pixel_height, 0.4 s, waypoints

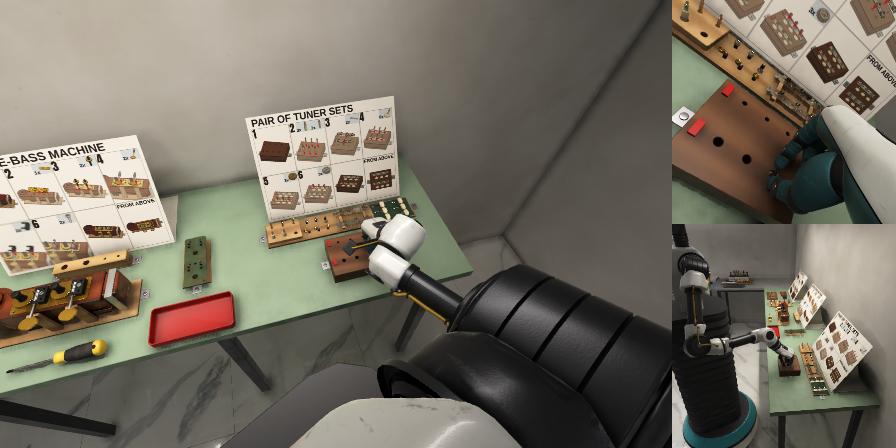R 87 692 460, 0 100 0, -26 0 96, 3, tips 15 33 125, 16 57 125, 6 44 66, -10 42 59, -22 41 54. Base. Head -38 52. Camera 747, 0 78 62, 100 0 0

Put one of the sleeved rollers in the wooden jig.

R369248059499501500510t500495500i499507500m500501505r500500504l500499504 B500500500
